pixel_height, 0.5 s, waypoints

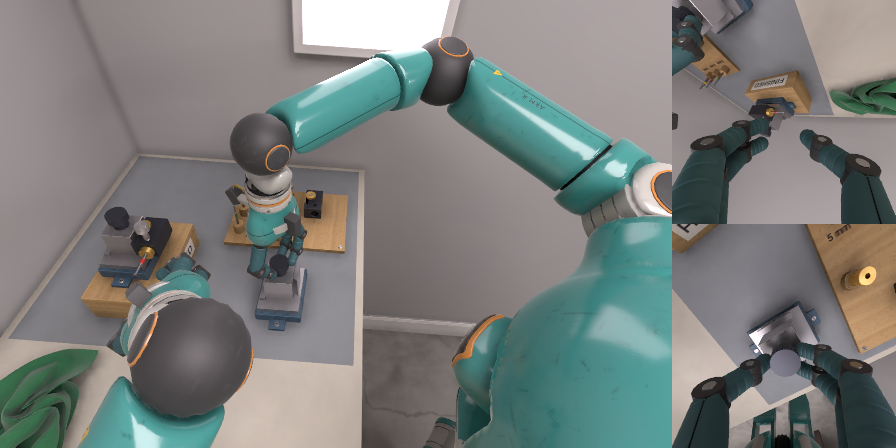R -73 484 360, 1 100 1, 51 -2 86, 23, tips 0 -21 145, 12 20 146, -12 19 146. L -198 385 231, -50 65 57, -57 25 -79, 34, tips 0 26 146, 12 -25 147, -12 -25 147. Base. Camera 587, 3 73 68, 100 -4 0

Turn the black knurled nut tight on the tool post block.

R278263104500500500506t500496500i500504500m500504500 L154297202500500500501t500501499i500500500m500500500 B500500500
